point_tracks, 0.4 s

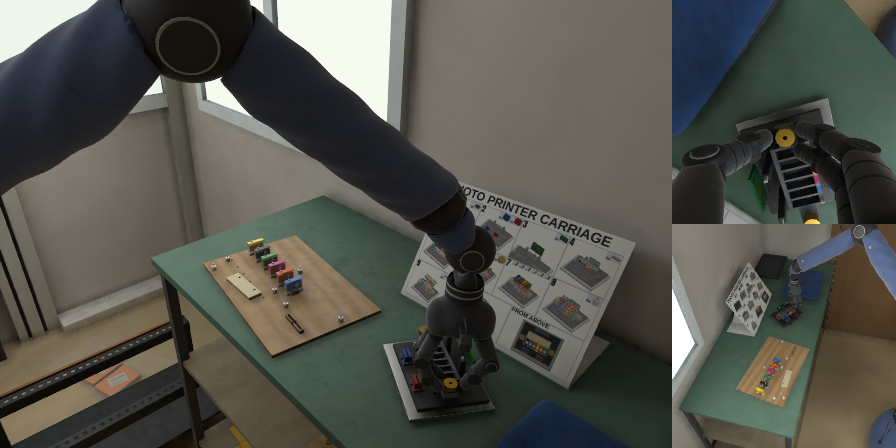R 206 273 898, 0 89 46, -98 -8 17, 27, tips 0 -26 176, 15 24 178, -15 24 178. Base. Camera 736, -1 -88 -47
0: (458.5, 323.0, 0.843)
1: (464.7, 378.9, 0.894)
2: (437.7, 375.3, 0.901)
3: (0.000, -0.026, 0.176)
4: (0.015, 0.024, 0.178)
5: (-0.015, 0.024, 0.178)
base: (0.000, 0.000, 0.000)

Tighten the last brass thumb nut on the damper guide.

0: (458.6, 323.9, 0.841)
1: (465.2, 378.7, 0.894)
2: (438.2, 376.2, 0.900)
3: (0.000, -0.025, 0.176)
